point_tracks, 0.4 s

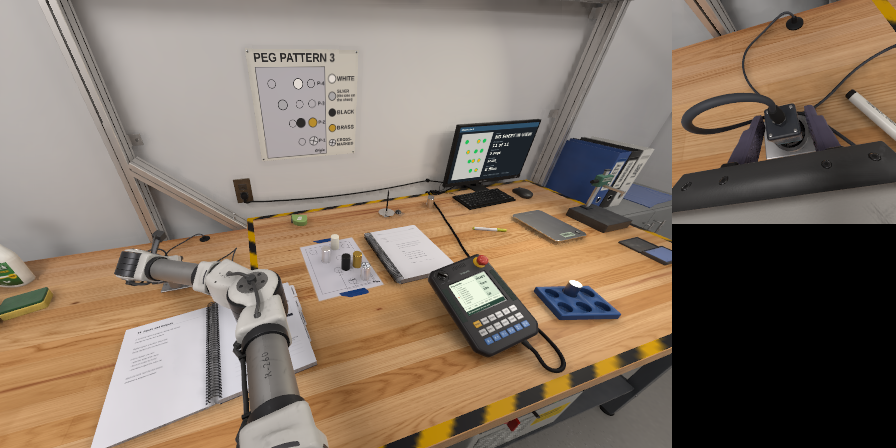R -514 141 818, -21 20 96, 96 -15 25, 52. Base. Head -18 32. Camera 1492, 0 -85 -53
0: (154.5, 266.0, 0.703)
1: (158.8, 269.9, 0.809)
2: (184.1, 265.6, 0.827)
base: (0.000, 0.000, 0.000)
head: (-0.313, 0.559)

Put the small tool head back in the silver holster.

0: (143.3, 266.1, 0.644)
1: (149.5, 270.2, 0.750)
2: (177.0, 265.6, 0.768)
